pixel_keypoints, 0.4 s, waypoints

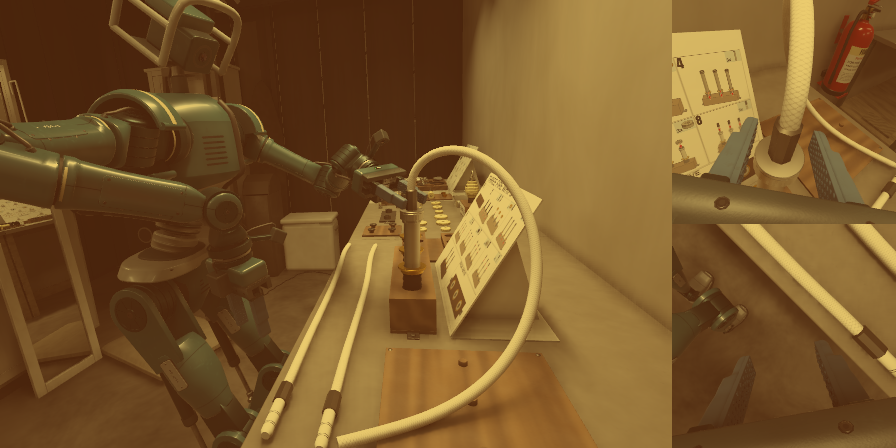R -144 169 666, 17 93 34, 73 11 -68, 55. L 148 -48 769, 59 47 -66, -80 21 -56, 48. Base. Camera 388, -7 -97 -23

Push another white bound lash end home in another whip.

R456569460442677397472685437 L514409596535451619557444615
